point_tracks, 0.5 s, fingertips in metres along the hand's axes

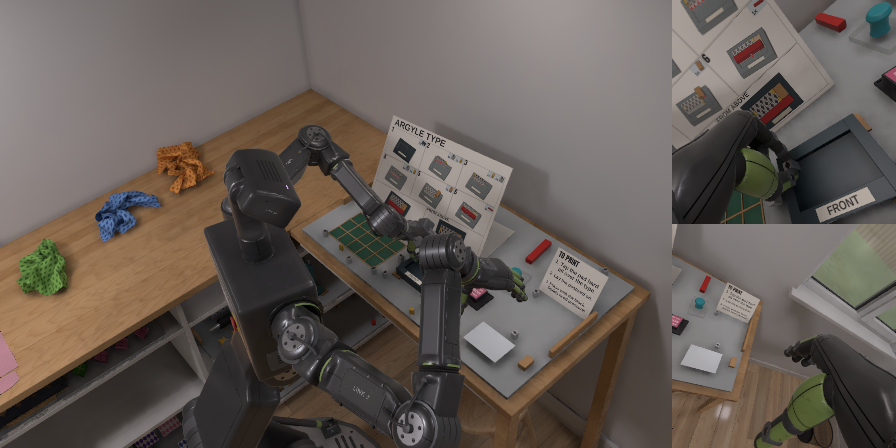R 293 148 1340, 10 73 68, 92 -33 22, 96, tips 15 -12 123, 21 106 124, 4 106 125, -13 107 122, -28 104 102. L 234 87 1914, 11 73 67, -75 50 -43, 2, tips 16 -33 124, 17 -56 126, 6 -45 64, -10 -42 57, -22 -41 52. Base. Camera 1438, -11 -73 -67
0: (487.5, 255.8, 1.259)
1: (458.8, 309.2, 1.327)
2: (510.1, 288.0, 1.352)
3 thumb: (0.015, -0.012, 0.123)
4 index: (0.021, 0.106, 0.124)
5 middle: (0.004, 0.106, 0.125)
6 ring: (-0.013, 0.107, 0.122)
7 little: (-0.028, 0.104, 0.102)
10: (417.4, 222.7, 1.834)
11: (415.7, 256.2, 1.910)
12: (421.2, 252.1, 1.919)
13 thumb: (0.016, -0.033, 0.124)
14 index: (0.017, -0.056, 0.126)
15 middle: (0.006, -0.045, 0.064)
16 ring: (-0.010, -0.042, 0.057)
17 little: (-0.022, -0.041, 0.052)
base: (0.000, 0.000, 0.000)

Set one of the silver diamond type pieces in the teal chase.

0: (487.4, 255.8, 1.259)
1: (458.7, 309.2, 1.327)
2: (510.1, 287.9, 1.352)
10: (417.1, 222.2, 1.837)
11: (415.7, 255.5, 1.914)
12: (420.6, 251.8, 1.922)
13 thumb: (0.016, -0.034, 0.124)
14 index: (0.016, -0.055, 0.126)
16 ring: (-0.011, -0.042, 0.057)
17 little: (-0.021, -0.040, 0.053)
